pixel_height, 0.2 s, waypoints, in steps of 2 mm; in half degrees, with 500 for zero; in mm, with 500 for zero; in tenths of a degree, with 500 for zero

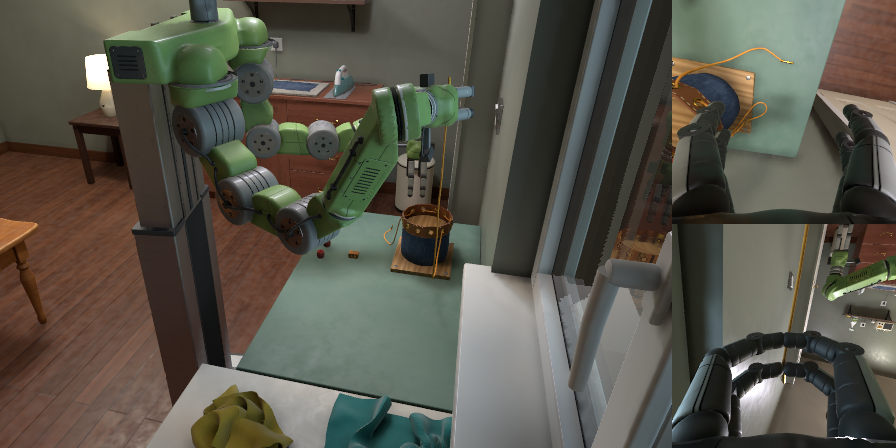R 210 260 925, 49 17 85, -87 17 47, 0, tips 19 -4 130, 18 5 131, -18 6 130, -18 -9 130. L 250 668 1453, 1 100 0, 10 0 100, 126, tips 19 74 146, 18 -74 147, -18 -74 147, -18 74 146. Base. Camera 1638, 0 49 87, 100 0 0

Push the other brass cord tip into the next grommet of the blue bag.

R449132657479501503500t500518485i500472476m500474478r500527478 L414184483t500500500i500500500m500500500r500500500 B500500500
